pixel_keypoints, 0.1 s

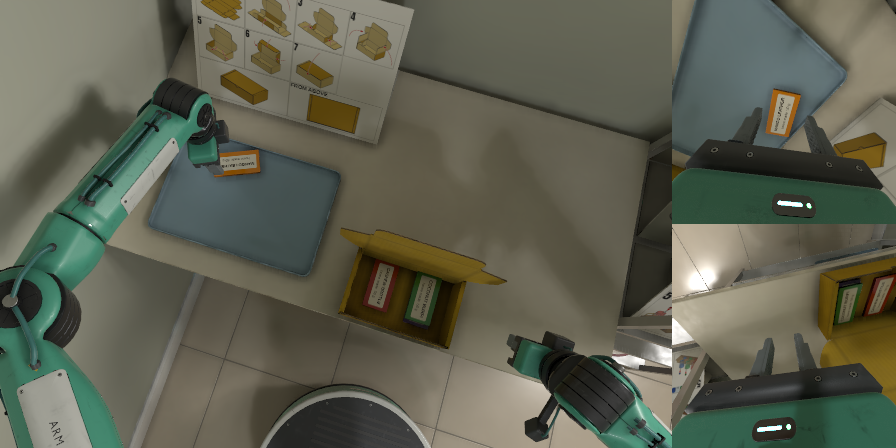R 326 210 811, -3 -4 100, -95 -31 -4, 30. L -244 -143 953, 1 22 98, -14 -97 22, 63. Base. Camera 1798, 1 -22 -98

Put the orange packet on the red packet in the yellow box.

R720716500 L365359514380367512383423513 B500500500
